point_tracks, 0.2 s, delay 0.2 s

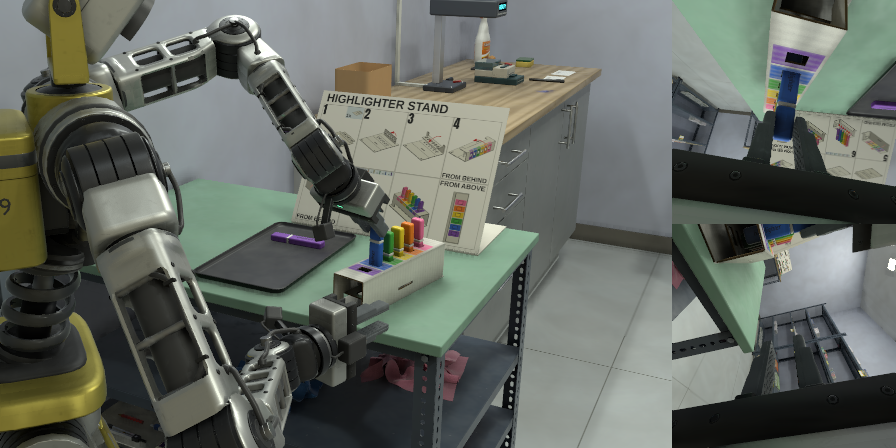R 61 135 1191, 68 -24 69, 1 -94 -33, 22. L 62 4 1352, 43 49 76, -77 -25 59, 21. Base. Camera 1434, 1 -94 -33
0: (319.9, 344.9, 1.108)
1: (377.2, 329.5, 1.198)
2: (377.9, 303.3, 1.184)
10: (341.8, 187.3, 1.261)
11: (363.0, 222.4, 1.364)
12: (382.8, 228.6, 1.340)
base: (0.000, 0.000, 0.000)

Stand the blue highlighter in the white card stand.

0: (319.6, 345.1, 1.108)
1: (376.9, 329.7, 1.198)
2: (377.6, 303.5, 1.184)
10: (341.7, 203.8, 1.270)
11: (367.9, 239.1, 1.367)
12: (377.5, 242.2, 1.355)
